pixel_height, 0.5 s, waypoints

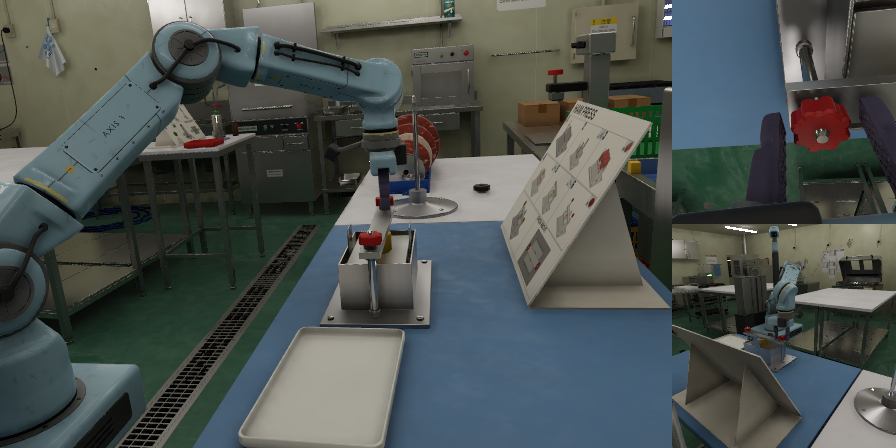R 70 230 997, 0 100 0, -5 0 -100, 45. Camera 364, -2 27 96, 100 8 0

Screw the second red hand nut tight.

R373197134500378500500
